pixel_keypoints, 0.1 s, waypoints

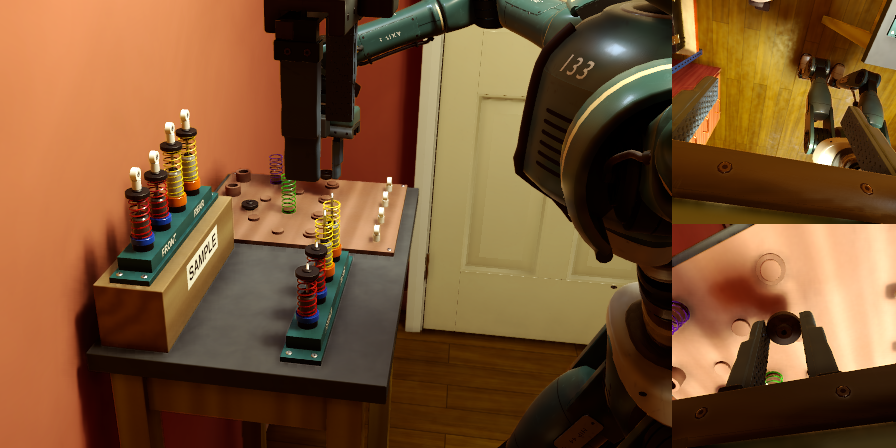R -18 -98 1363, -1 90 44, 94 15 -29, 28. L -9 -63 501, -1 90 43, 19 -42 89, 110. Base. Camera 547, 1 -90 -43

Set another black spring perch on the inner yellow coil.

R490298428478399430502403430 L488107500 B501501500
